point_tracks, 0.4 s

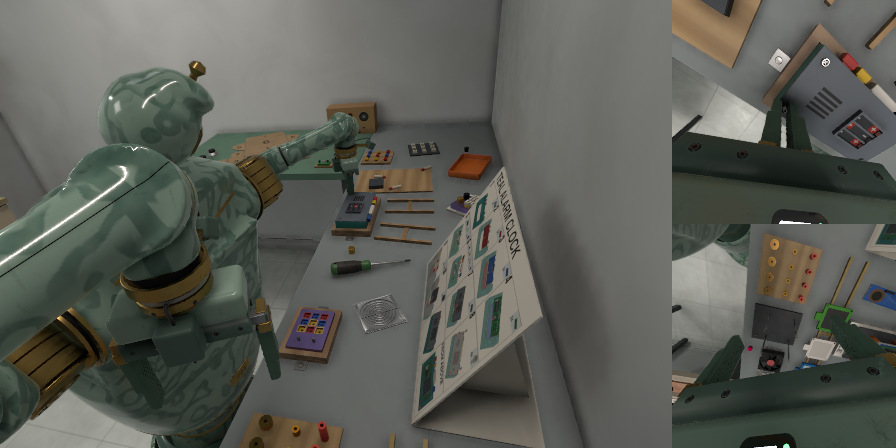R -125 160 393, 11 85 52, 97 -20 12, 110. L 47 -110 1232, 12 84 52, 18 50 -85, 8. Base. Camera 1404, -12 -85 -51
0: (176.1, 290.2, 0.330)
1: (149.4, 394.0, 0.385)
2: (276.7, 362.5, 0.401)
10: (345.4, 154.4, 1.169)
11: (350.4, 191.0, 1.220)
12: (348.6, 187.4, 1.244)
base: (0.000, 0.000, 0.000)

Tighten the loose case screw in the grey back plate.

0: (175.7, 290.7, 0.330)
1: (149.0, 394.5, 0.385)
2: (276.4, 363.0, 0.400)
10: (344.9, 154.5, 1.169)
11: (347.6, 190.5, 1.225)
12: (350.7, 187.8, 1.239)
